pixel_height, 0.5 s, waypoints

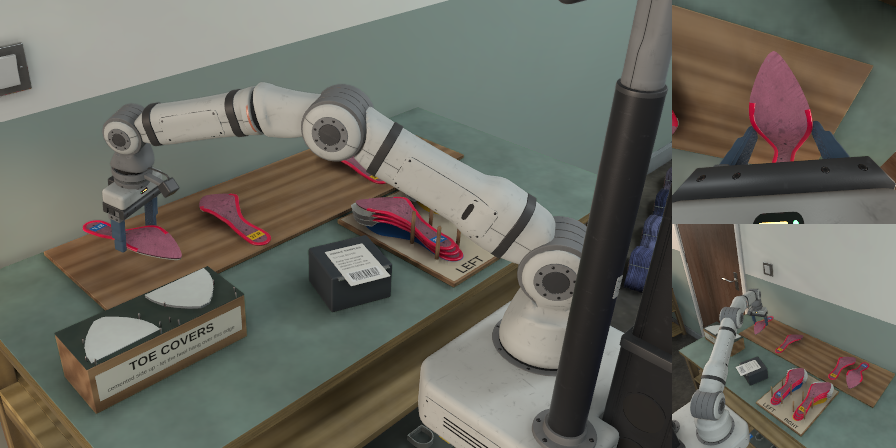R -369 746 1206, -10 99 11, -46 5 -89, 76. Base. Camera 833, 0 51 86, 100 -1 0

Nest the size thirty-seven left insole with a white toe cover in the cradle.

R142225134492514491499 B500500500
